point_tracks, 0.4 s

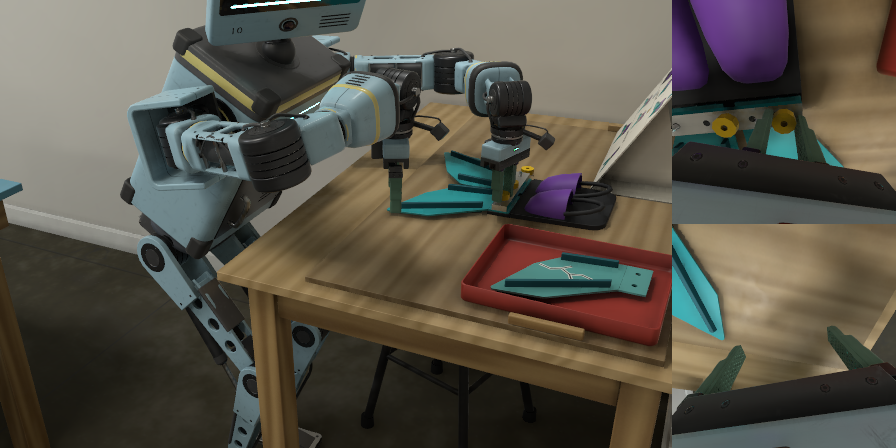R 114 -59 1426, 2 89 45, -4 45 -89, 110. L 356 -65 1572, 3 90 44, -72 32 -61, 30. Base. Camera 703, -3 -90 -44
0: (394.4, 133.5, 1.372)
1: (392.7, 179.2, 1.484)
2: (394.8, 206.7, 1.368)
10: (505.8, 139.1, 1.519)
11: (494.8, 196.0, 1.557)
12: (508.4, 189.0, 1.587)
base: (0.000, 0.000, 0.000)

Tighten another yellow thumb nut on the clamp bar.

0: (394.6, 133.6, 1.372)
1: (392.8, 179.3, 1.483)
2: (394.9, 206.7, 1.368)
10: (505.5, 139.7, 1.520)
11: (506.3, 199.0, 1.544)
12: (497.2, 187.1, 1.601)
